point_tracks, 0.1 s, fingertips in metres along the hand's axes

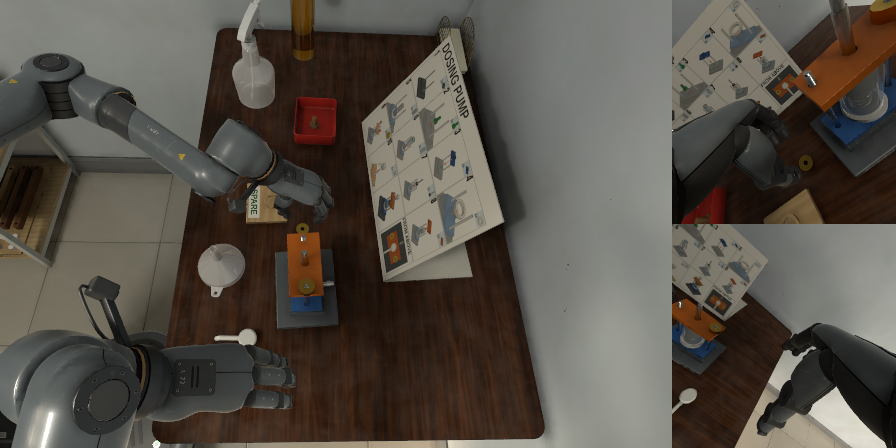R -123 188 525, 0 45 89, 100 -8 4, 96, tips 17 -13 122, 29 103 124, 6 107 125, -18 107 121. L -68 -21 858, -7 44 90, -100 -4 -5, 44, tips 17 -16 124, 26 -77 125, 6 -77 124, -15 -77 121. Camera 844, 5 -45 -89
0: (209.3, 358.8, 0.419)
1: (187.9, 379.7, 0.523)
2: (282.3, 371.1, 0.528)
3 thumb: (0.017, -0.013, 0.122)
4 index: (0.029, 0.103, 0.124)
5 middle: (0.006, 0.107, 0.125)
6 ring: (-0.018, 0.107, 0.121)
10: (300.8, 181.3, 0.751)
11: (285.2, 212.1, 0.856)
12: (317.0, 213.5, 0.860)
13 thumb: (0.017, -0.016, 0.124)
14 index: (0.026, -0.077, 0.125)
15 middle: (0.006, -0.077, 0.124)
16 ring: (-0.015, -0.077, 0.121)

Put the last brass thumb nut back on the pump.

0: (209.1, 358.7, 0.419)
1: (187.7, 379.6, 0.523)
2: (282.1, 371.0, 0.528)
4 index: (0.029, 0.106, 0.123)
10: (300.6, 189.8, 0.776)
11: (285.5, 218.5, 0.882)
12: (316.4, 219.3, 0.886)
14 index: (0.026, -0.077, 0.124)
16 ring: (-0.016, -0.077, 0.121)
